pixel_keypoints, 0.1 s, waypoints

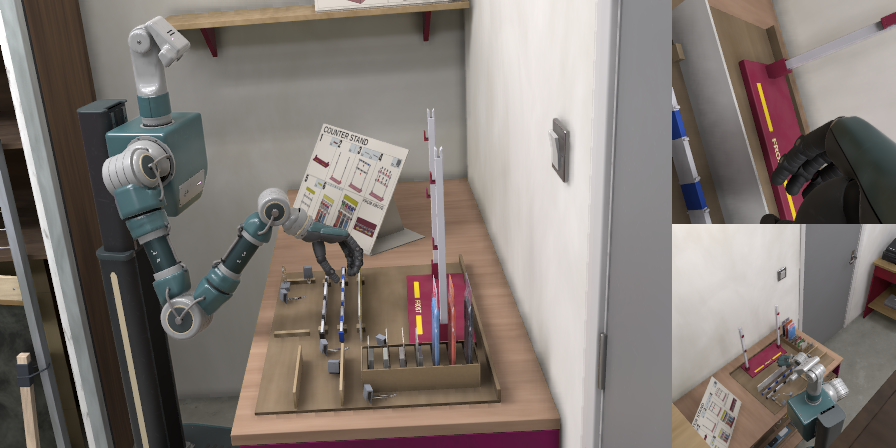R 16 112 1884, 36 93 4, 84 -34 43, 24, tips 15 27 124, 21 66 125, 4 66 125, -13 67 121, -28 69 109. Base. Camera 903, -8 -93 -36

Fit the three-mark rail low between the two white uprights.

R485500503493581506512568506t500500500i500500500m500500500l500501500 B500500500
